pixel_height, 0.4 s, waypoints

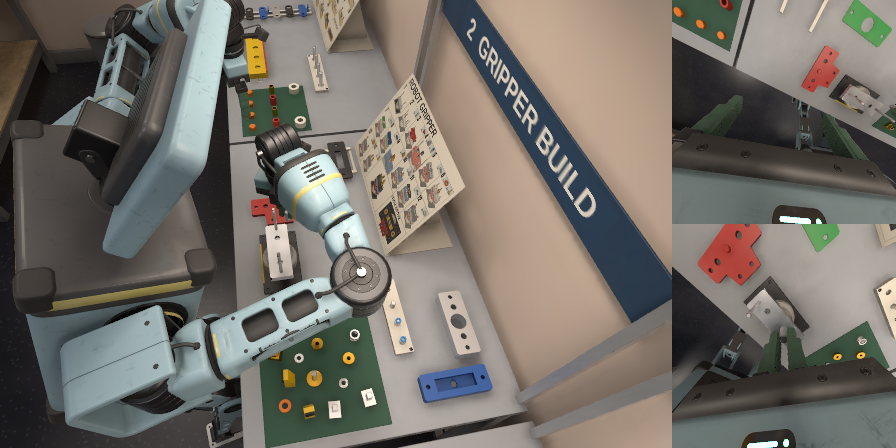R -91 777 576, 1 100 -1, 96 -1 -28, 10. L -218 662 837, 0 100 0, 41 0 -91, 110. Base. Camera 971, 2 82 57, 100 -3 0

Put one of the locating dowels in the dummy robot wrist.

R273218144500488501490 L237096308 B499500500
